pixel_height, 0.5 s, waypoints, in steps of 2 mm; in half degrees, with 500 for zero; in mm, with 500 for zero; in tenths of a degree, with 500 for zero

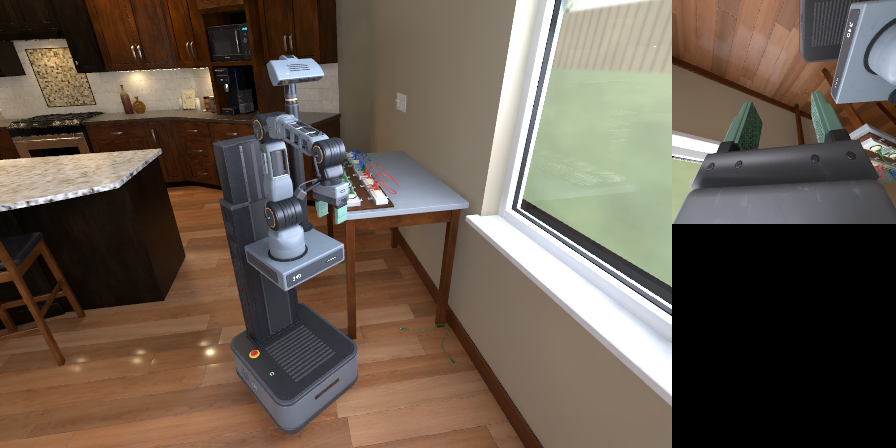R -30 425 909, 0 100 0, -73 0 68, 62. Base. Camera 1499, -2 45 89, 100 4 0

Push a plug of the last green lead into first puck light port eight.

R331214537500501500500 B643523685
